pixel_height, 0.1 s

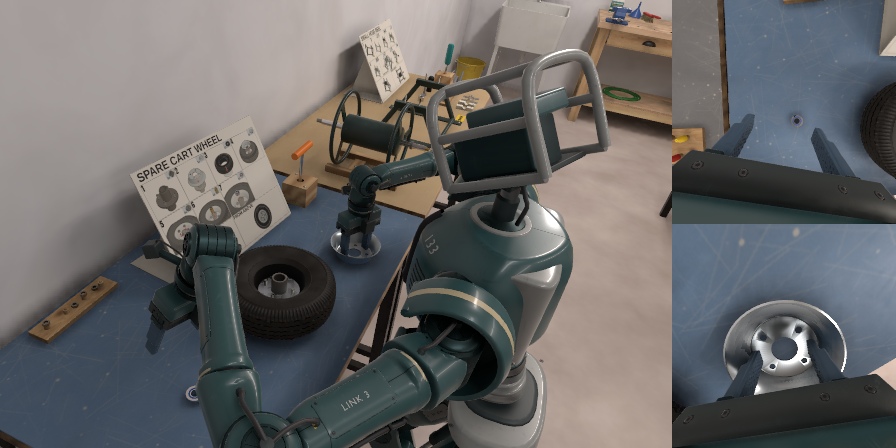R 131 826 1105, 0 100 0, 79 0 61, 62. L -200 653 606, -32 94 8, 60 14 79, 80. Base. Camera 844, 6 56 83, 100 -10 0

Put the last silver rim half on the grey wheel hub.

R354248017500500500533 B500500500
